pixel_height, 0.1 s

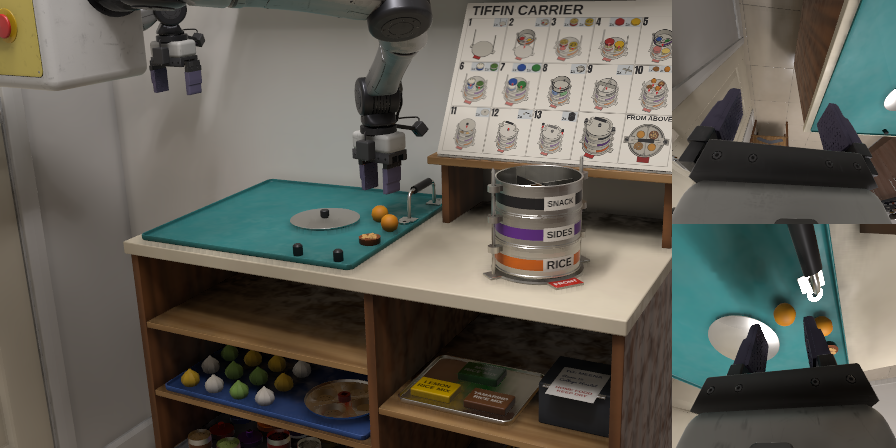R 61 454 1715, 0 100 0, 70 0 -71, 46. L -371 292 2043, 0 100 0, 80 0 -60, 94. Base. Camera 532, -2 29 96, 100 5 0

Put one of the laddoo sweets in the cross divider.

R380189066500500500500 L176087238 B500500500
